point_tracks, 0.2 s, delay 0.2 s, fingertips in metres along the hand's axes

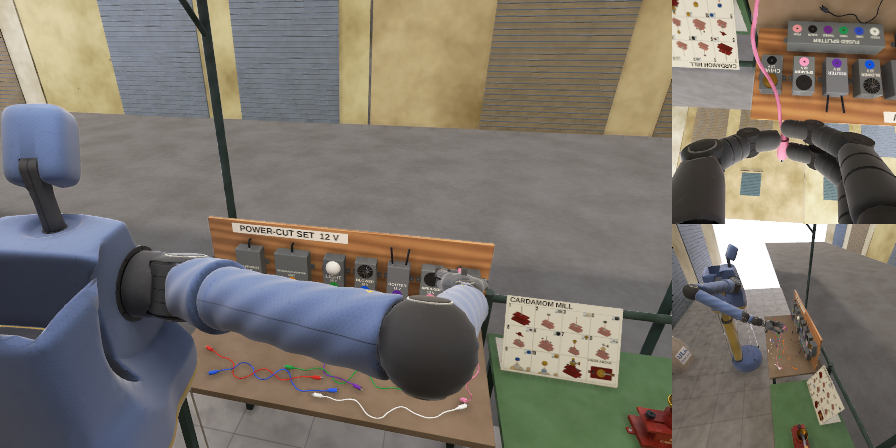R 371 163 1225, 23 -4 97, -97 -11 23, 2, tips 0 -15 159, 15 5 160, -15 13 161. Base. Camera 1197, -1 -89 -46
0: (460.8, 284.5, 1.108)
1: (461.9, 277.7, 1.223)
2: (454.3, 276.7, 1.228)
3 thumb: (0.000, -0.015, 0.159)
4 index: (0.015, 0.005, 0.160)
5 middle: (-0.015, 0.013, 0.161)
base: (0.000, 0.000, 0.000)

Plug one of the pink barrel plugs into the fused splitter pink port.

0: (454.2, 299.0, 1.189)
1: (455.5, 303.2, 1.299)
2: (449.0, 302.1, 1.304)
3 thumb: (0.000, -0.006, 0.154)
4 index: (0.015, -0.002, 0.156)
5 middle: (-0.015, 0.004, 0.156)
base: (0.000, 0.000, -0.001)
